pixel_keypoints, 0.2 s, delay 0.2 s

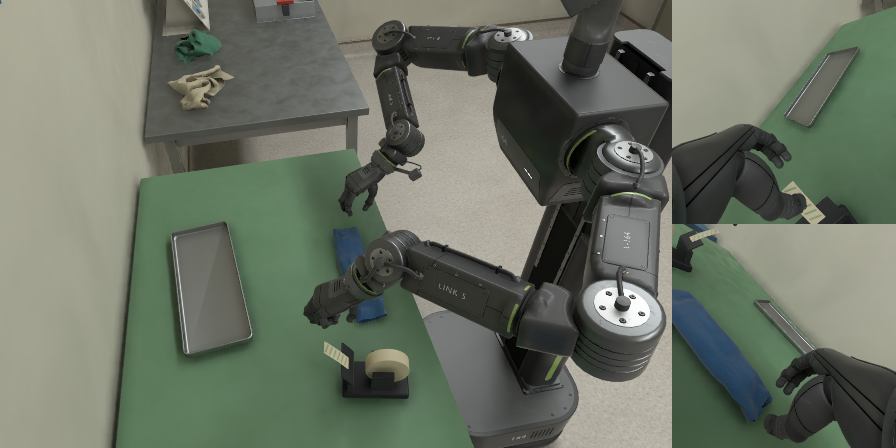R 51 -36 1225, -14 75 65, -90 18 -40, 31, tips 12 17 104, 20 61 105, 5 61 105, -8 34 55, -18 33 50. L -2 162 890, 5 71 70, 100 0 -7, 39, tips 13 -14 104, 20 -65 106, 5 -65 105, -8 -34 55, -18 -33 50. Base. Camera 912, -2 -71 -70

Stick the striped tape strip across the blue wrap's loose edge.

R529415500528473499512479501t500500500i500500500m500500500r500500499l500500500 L475601489504665487467667490t500500500i500500500m500500500r500500500l501500499 B500500500
